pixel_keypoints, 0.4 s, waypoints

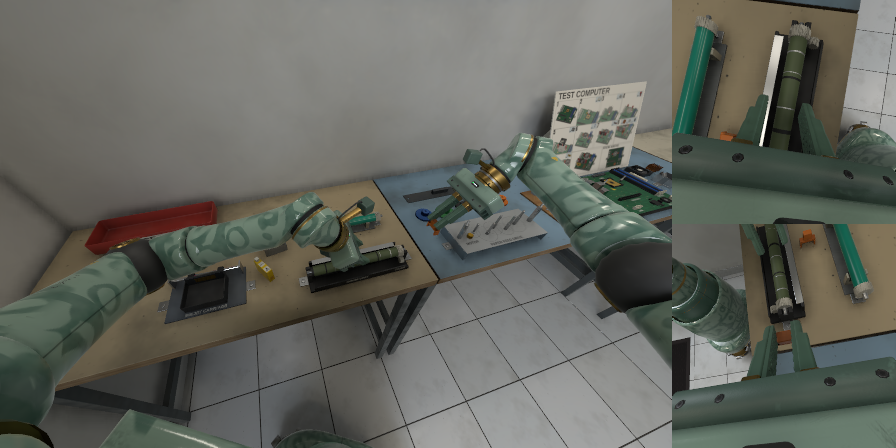R 237 -8 543, -69 63 37, -27 -69 67, 17. L 57 66 543, 49 34 80, 26 82 -52, 36. Base. Head 12 46. Camera 509, 0 -69 -72

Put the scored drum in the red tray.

R646441500602497510597489490 L498531544526566537519536535 B500500500 E499500
